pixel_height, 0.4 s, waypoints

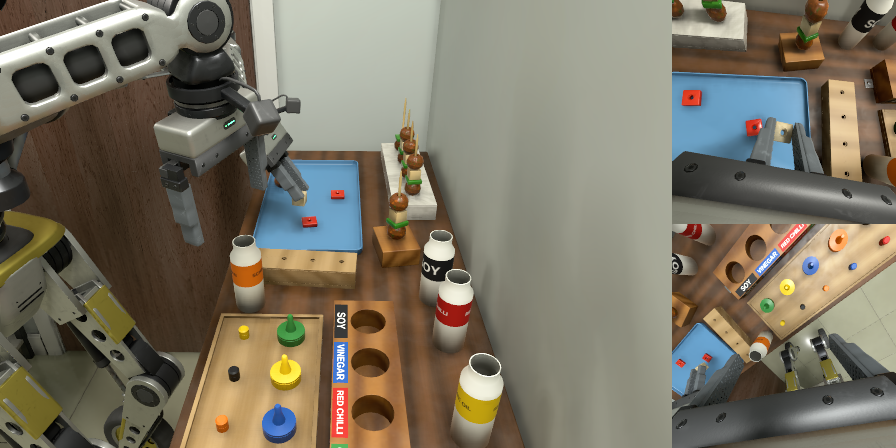R -124 290 505, 3 100 9, -47 9 -88, 110. L -68 445 829, 56 82 -13, -22 0 -98, 22. Base. Camera 551, 0 53 85, 100 0 0

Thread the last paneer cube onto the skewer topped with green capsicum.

R227203261 L327156138500498500496
